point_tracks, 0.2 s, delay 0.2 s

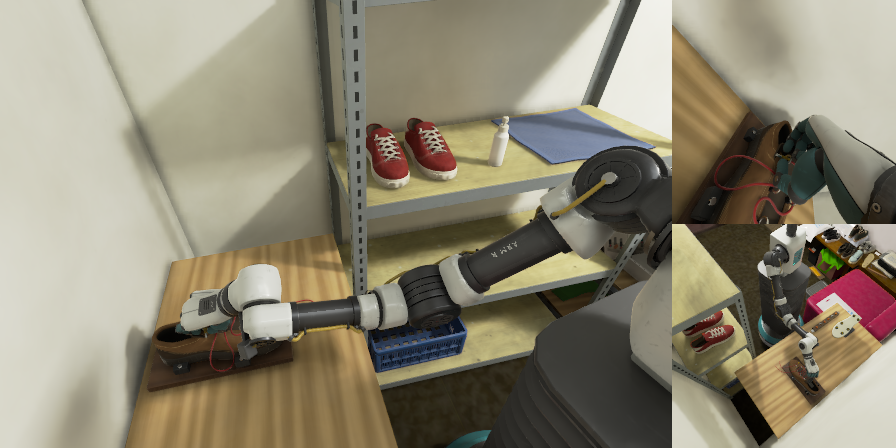R -281 230 738, -23 55 81, -97 -2 -26, 3, tips 17 34 106, 18 61 108, 7 44 74, -10 41 66, -21 39 60. Base. Camera 734, -6 -78 -62
0: (199.0, 311.1, 0.641)
1: (209.8, 329.9, 0.741)
2: (198.1, 330.6, 0.735)
3: (0.017, 0.034, 0.106)
4: (0.018, 0.061, 0.108)
5: (0.007, 0.044, 0.074)
6: (-0.010, 0.041, 0.066)
7: (-0.021, 0.039, 0.060)
base: (0.000, 0.000, 0.000)

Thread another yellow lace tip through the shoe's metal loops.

0: (198.7, 311.1, 0.641)
1: (208.7, 329.9, 0.740)
2: (198.7, 330.5, 0.735)
3: (0.017, 0.038, 0.106)
4: (0.018, 0.056, 0.108)
